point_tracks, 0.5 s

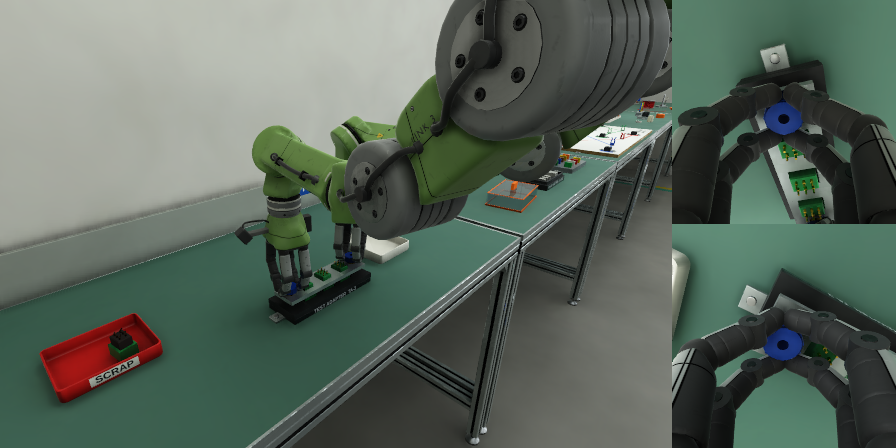R 33 69 858, 0 92 39, -27 37 -89, 0, tips 20 -6 144, 18 7 144, -18 7 144, -18 -6 144. L -90 116 742, 0 92 39, -50 -34 80, 0, tips 20 7 146, 18 -10 147, -18 -9 146, -18 8 146. Base. Camera 459, 0 -92 -39
0: (351.1, 203.2, 0.811)
1: (351.1, 252.4, 0.867)
2: (349.0, 256.5, 0.849)
3: (0.020, -0.006, 0.144)
4: (0.018, 0.007, 0.144)
5: (-0.018, 0.007, 0.144)
6: (-0.018, -0.006, 0.144)
10: (284.6, 226.0, 0.695)
11: (285.9, 281.2, 0.751)
12: (290.2, 286.1, 0.734)
13: (0.020, 0.007, 0.146)
14: (0.018, -0.010, 0.147)
15: (-0.018, -0.009, 0.146)
16: (-0.018, 0.008, 0.146)
base: (0.000, 0.000, 0.000)

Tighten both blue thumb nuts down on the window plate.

0: (351.9, 202.5, 0.812)
1: (355.1, 253.2, 0.861)
2: (346.4, 254.2, 0.856)
3: (0.018, 0.002, 0.140)
4: (0.018, -0.007, 0.137)
5: (-0.018, -0.007, 0.137)
6: (-0.018, 0.009, 0.137)
10: (284.4, 226.0, 0.695)
11: (290.9, 281.1, 0.750)
12: (284.6, 286.0, 0.734)
13: (0.019, 0.008, 0.146)
14: (0.018, -0.007, 0.146)
15: (-0.018, -0.008, 0.146)
16: (-0.018, 0.006, 0.145)
